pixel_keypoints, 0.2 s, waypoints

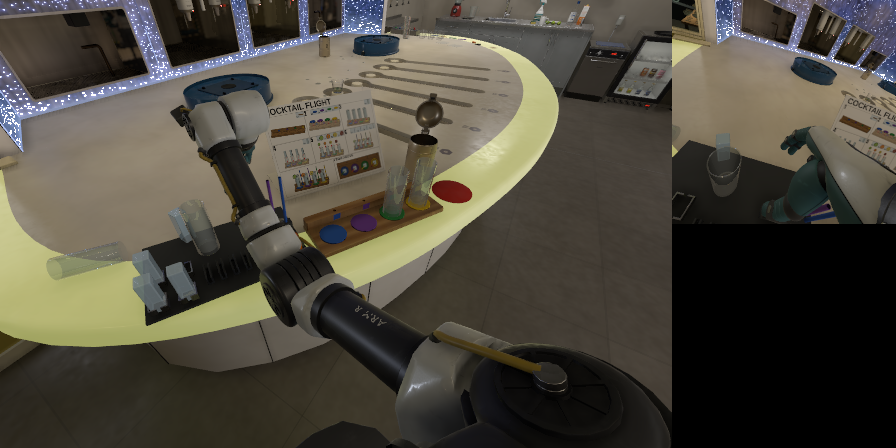R -261 -111 680, -28 76 58, -32 -64 69, 77, tips 15 1 125, 24 92 126, 6 93 126, -10 41 65, -21 39 59. Base. Head -35 41. Camera 595, 1 -74 -67

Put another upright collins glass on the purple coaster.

R365359479368451475363417481t500500500i500500500m500501500r500500500l500500500 B500500500 E501500
